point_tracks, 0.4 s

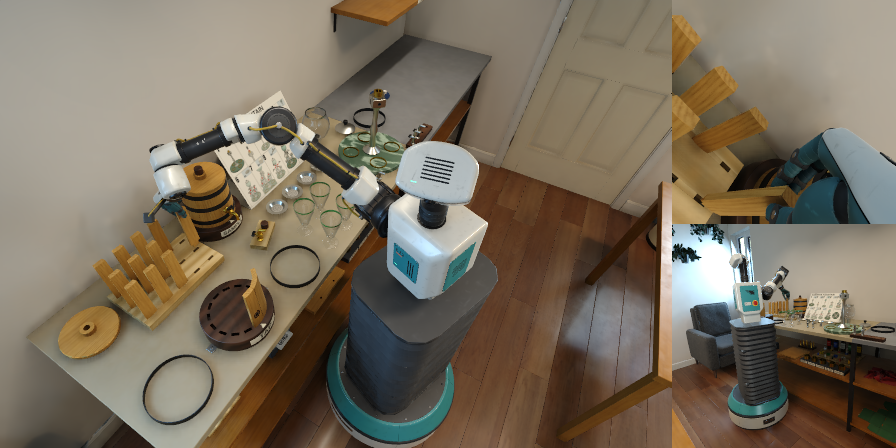R -478 -33 1165, 17 48 86, -87 -33 36, 9, tips 15 35 125, 21 59 126, 3 59 126, -10 40 66, -22 39 60. Base. Camera 1857, 3 -67 -74
0: (156.3, 190.7, 1.061)
1: (182.4, 213.8, 1.159)
2: (175.4, 210.8, 1.170)
3: (0.015, 0.035, 0.125)
4: (0.021, 0.059, 0.126)
5: (0.003, 0.059, 0.126)
6: (-0.010, 0.040, 0.066)
7: (-0.022, 0.039, 0.060)
base: (0.000, 0.000, 0.000)

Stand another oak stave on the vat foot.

0: (179.3, 196.8, 1.011)
1: (200.5, 217.2, 1.118)
2: (194.0, 216.8, 1.120)
3: (0.015, 0.046, 0.121)
4: (0.020, 0.052, 0.123)
5: (0.004, 0.054, 0.124)
7: (-0.022, 0.039, 0.059)
